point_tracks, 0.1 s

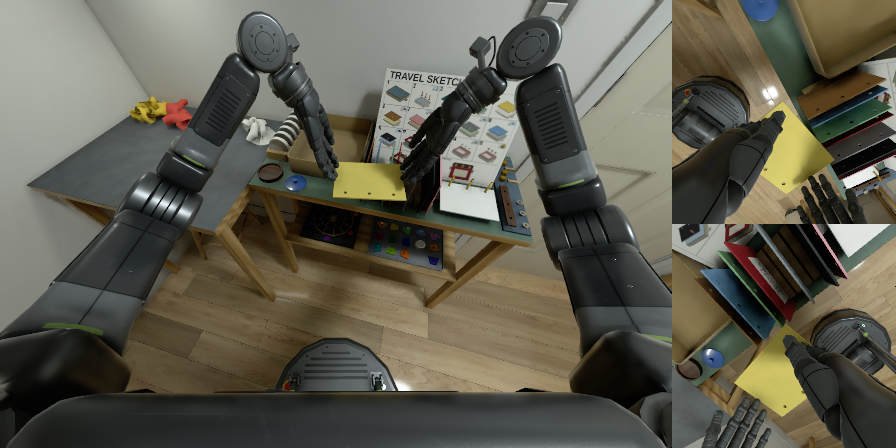R 115 -177 462, -96 11 26, 28 57 77, 29, tips 55 104 74, 27 141 100, 5 154 102, -17 145 97, -40 122 85. L 45 -180 466, 96 22 19, 29 -54 -79, 28, tips 56 -104 74, 26 -141 100, 4 -153 102, -18 -145 97, -40 -123 85. Base. Head 0 52. Camera 1353, 0 -58 -82
0: (454.5, 123.9, 0.430)
1: (389.5, 126.7, 0.443)
2: (391.6, 147.1, 0.481)
3: (0.055, 0.104, 0.074)
4: (0.027, 0.141, 0.100)
5: (0.005, 0.154, 0.102)
6: (-0.017, 0.145, 0.097)
7: (-0.040, 0.122, 0.085)
10: (299.7, 118.5, 0.443)
11: (361.0, 126.3, 0.447)
12: (352.6, 145.9, 0.485)
13: (0.056, -0.104, 0.074)
14: (0.026, -0.141, 0.100)
15: (0.004, -0.153, 0.102)
16: (-0.018, -0.145, 0.097)
17: (-0.040, -0.123, 0.085)
base: (0.000, 0.000, 0.000)
head: (-0.002, 0.899)

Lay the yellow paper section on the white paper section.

0: (459.7, 120.3, 0.445)
1: (396.9, 123.9, 0.461)
2: (397.4, 137.9, 0.487)
4: (0.026, 0.143, 0.097)
5: (0.004, 0.135, 0.118)
6: (-0.018, 0.145, 0.097)
10: (314.1, 113.9, 0.459)
11: (372.3, 122.6, 0.464)
12: (366.5, 136.4, 0.491)
14: (0.027, -0.144, 0.096)
15: (0.004, -0.133, 0.119)
